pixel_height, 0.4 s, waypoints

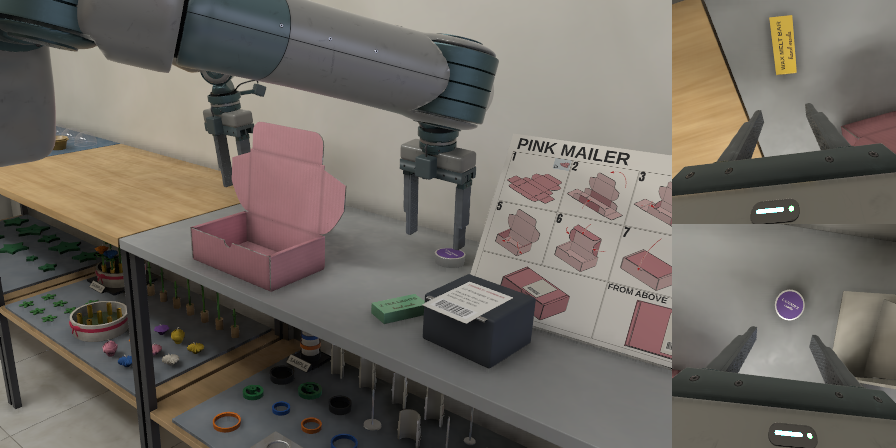R 185 420 1147, 4 99 9, 75 3 -67, 92. L -213 411 1435, 12 99 2, 65 -6 -75, 73. Base. Camera 492, 0 33 94, 100 -1 0

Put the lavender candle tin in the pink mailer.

R450234056501500494500 L276187057507503501503 B500500500
